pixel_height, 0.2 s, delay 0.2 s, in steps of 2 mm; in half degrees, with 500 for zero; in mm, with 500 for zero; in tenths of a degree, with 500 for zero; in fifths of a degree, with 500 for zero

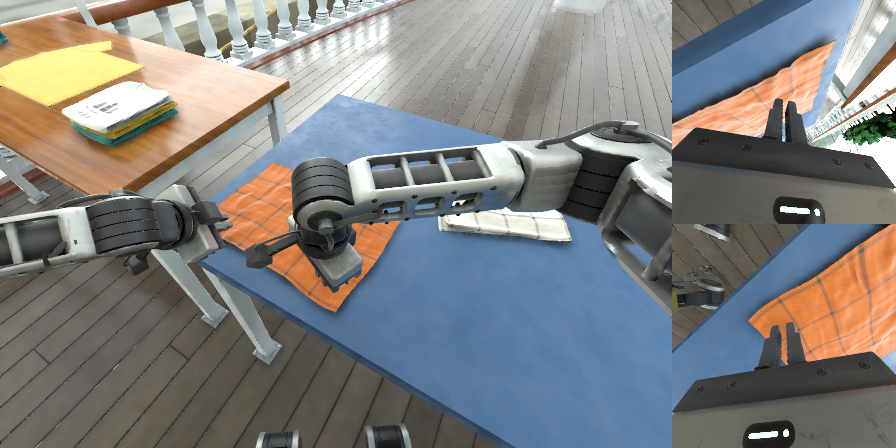R -19 416 240, -2 99 13, -59 -11 80, 9. L -212 411 348, 15 74 66, -50 -52 70, 6. Base. Head -3 50. Camera 1265, 0 77 64, 100 0 0

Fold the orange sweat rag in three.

R336237432496488498516 L225219435479489497514 B500500500
